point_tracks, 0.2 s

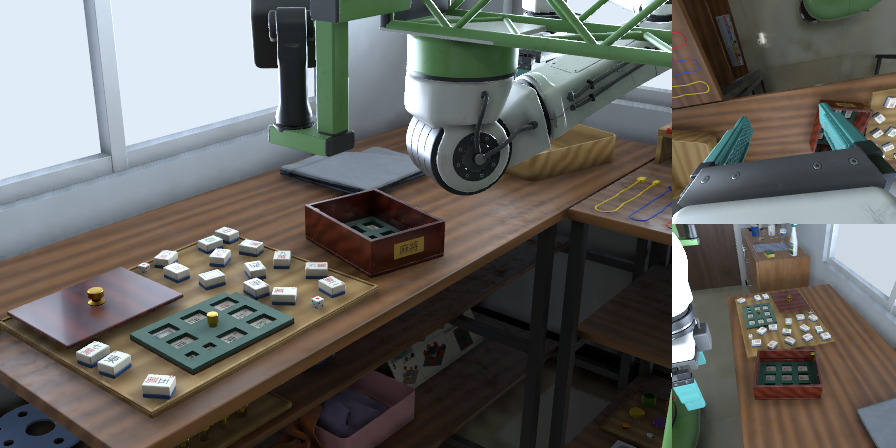R 366 -230 1548, 1 93 38, -65 29 -70, 94. Base. Camera 675, -1 -93 -38
0: (541.6, 30.0, 1.503)
1: (551.0, 91.0, 1.588)
2: (520.6, 102.6, 1.508)
base: (0.000, 0.000, 0.000)

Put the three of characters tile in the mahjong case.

0: (540.0, 37.0, 1.508)
1: (543.5, 99.3, 1.580)
2: (525.4, 107.4, 1.526)
